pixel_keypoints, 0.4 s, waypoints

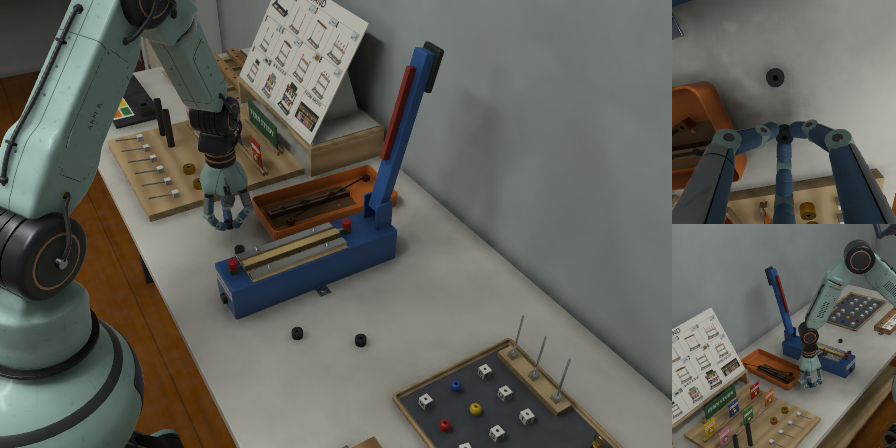R -224 -6 1336, 0 78 62, -97 -15 19, 14, tips 0 -15 146, 14 8 146, -13 8 146. Base. Camera 863, 0 -78 -62

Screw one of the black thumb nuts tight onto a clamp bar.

R397379452408456458398455453t500509496i488494493m512494493
